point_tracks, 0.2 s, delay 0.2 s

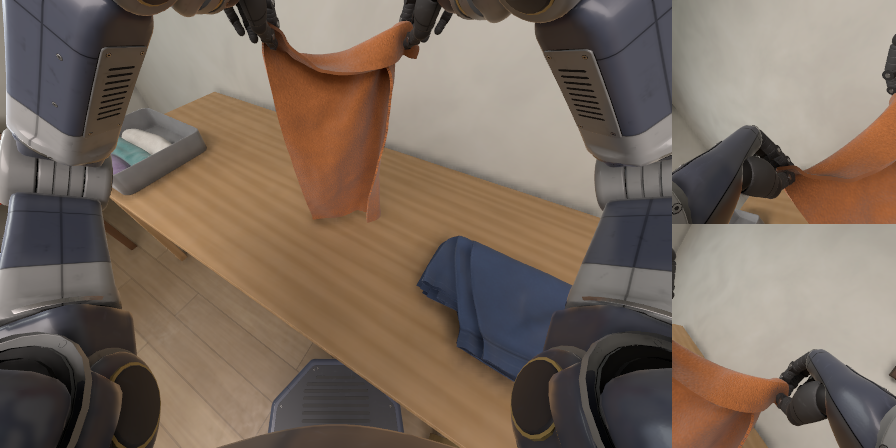R 110 -283 341, -10 4 99, 2 -100 4, 1, tips 14 43 122, 21 59 125, 5 59 125, -13 54 122, -28 56 109. L -98 -285 337, 10 4 99, 1 100 -4, 0, tips 16 -39 125, 22 -50 126, 4 -52 127, -13 -47 122, -27 -49 109. Base. Head 0 52. Camera 1341, 0 -62 -79
0: (458.3, -67.7, 0.222)
1: (407.4, 43.8, 0.341)
2: (407.4, 30.7, 0.342)
3: (0.014, 0.043, 0.122)
4: (0.021, 0.059, 0.125)
5: (0.005, 0.059, 0.125)
6: (-0.013, 0.054, 0.122)
7: (-0.028, 0.056, 0.109)
10: (221.1, -75.2, 0.218)
11: (269.6, 40.0, 0.337)
12: (269.7, 27.2, 0.337)
13: (0.016, -0.039, 0.125)
14: (0.022, -0.050, 0.126)
15: (0.004, -0.052, 0.127)
16: (-0.013, -0.047, 0.122)
17: (-0.027, -0.049, 0.109)
base: (0.000, 0.000, 0.000)
head: (-0.002, 0.902)

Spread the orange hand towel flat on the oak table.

0: (461.6, -85.2, 0.214)
1: (408.4, 34.9, 0.333)
2: (408.4, 22.0, 0.334)
3: (0.018, 0.063, 0.112)
4: (0.020, 0.046, 0.120)
5: (0.005, 0.051, 0.122)
10: (215.3, -95.9, 0.209)
11: (267.2, 30.0, 0.327)
12: (267.3, 16.9, 0.328)
13: (0.018, -0.069, 0.111)
14: (0.019, -0.031, 0.118)
15: (0.005, -0.040, 0.121)
16: (-0.013, -0.048, 0.122)
head: (0.000, 0.902)
